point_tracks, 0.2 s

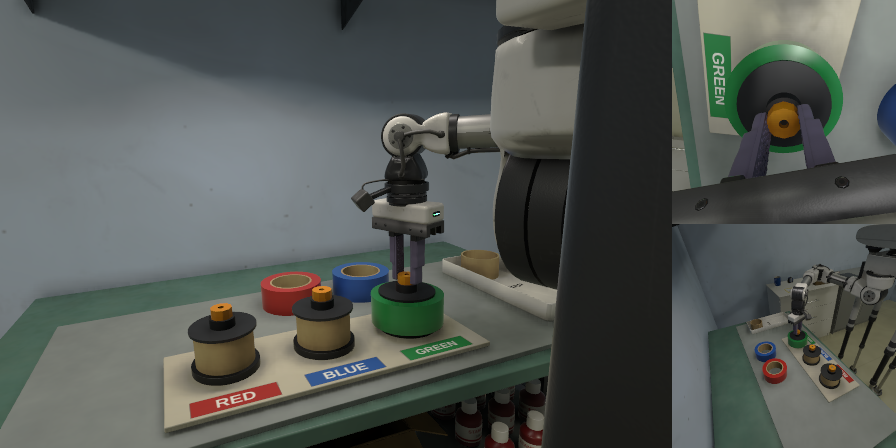R 117 82 699, 4 98 20, -67 -13 73, 27. Base. Camera 1140, -4 -98 -21
0: (405.7, 200.9, 0.674)
1: (417.6, 275.8, 0.681)
2: (395.0, 269.8, 0.716)
base: (0.000, 0.000, 0.000)

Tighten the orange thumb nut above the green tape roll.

0: (405.9, 201.0, 0.673)
1: (410.1, 274.2, 0.690)
2: (401.9, 271.1, 0.707)
